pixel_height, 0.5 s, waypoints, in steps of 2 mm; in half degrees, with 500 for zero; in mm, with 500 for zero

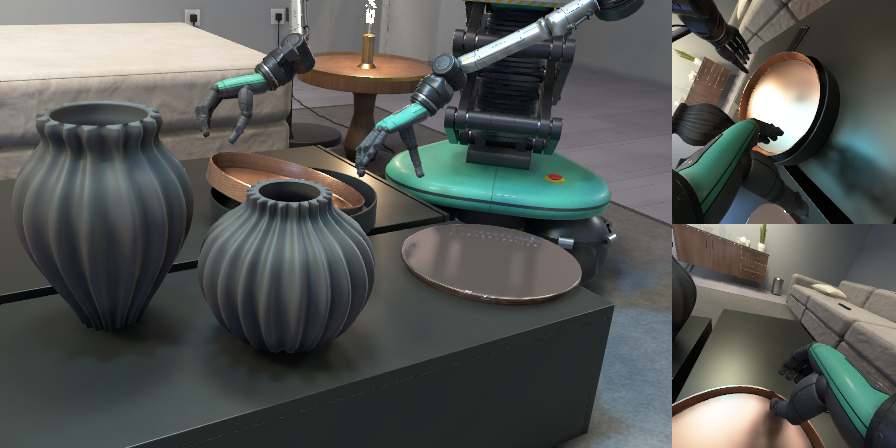R -202 387 1405, -21 89 -40, -97 -24 -3, 36, tips 15 21 124, 21 72 125, 4 72 125, -12 73 122, -28 75 109. L 132 452 1425, 1 96 -26, 100 1 8, 96, tips 15 12 123, 21 -106 124, 4 -106 126, -12 -107 122, -28 -104 102. Camera 810, 2 37 93, 100 -5 0

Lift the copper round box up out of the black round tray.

R216139205500500500501t500500500i500500500m500500500r500500500l500500500 L386180169500500500500t500500500m500500500r500501500
